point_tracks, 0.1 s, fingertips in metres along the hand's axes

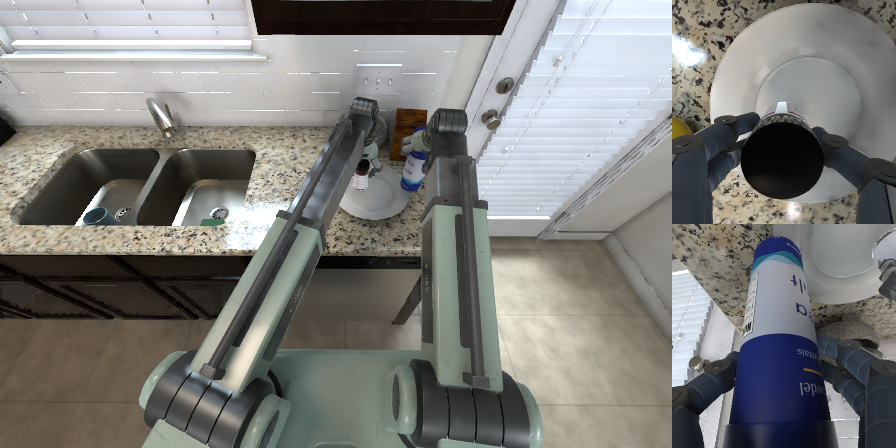R 246 -216 793, 8 -7 99, -99 -10 7, 59, tips 0 -43 145, 12 34 147, -12 33 147. L 86 -172 899, 6 45 89, 93 30 -21, 41, tips 0 29 145, 12 -28 147, -12 -28 146. Camera 727, 0 -58 -81
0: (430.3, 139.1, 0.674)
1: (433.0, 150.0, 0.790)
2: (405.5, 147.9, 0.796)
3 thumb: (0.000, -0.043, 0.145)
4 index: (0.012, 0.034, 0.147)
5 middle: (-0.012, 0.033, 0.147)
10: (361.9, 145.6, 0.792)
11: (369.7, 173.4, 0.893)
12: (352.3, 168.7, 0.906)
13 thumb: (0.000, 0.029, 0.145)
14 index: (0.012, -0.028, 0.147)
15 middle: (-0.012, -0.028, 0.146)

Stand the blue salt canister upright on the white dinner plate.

0: (430.4, 139.0, 0.674)
1: (430.5, 149.7, 0.791)
2: (408.2, 148.0, 0.795)
3 thumb: (0.000, -0.032, 0.144)
4 index: (0.012, 0.025, 0.146)
5 middle: (-0.012, 0.026, 0.145)
10: (361.5, 147.0, 0.795)
11: (367.1, 174.0, 0.898)
12: (354.1, 170.4, 0.907)
13 thumb: (0.000, 0.021, 0.143)
14 index: (0.012, -0.021, 0.145)
15 middle: (-0.012, -0.022, 0.145)
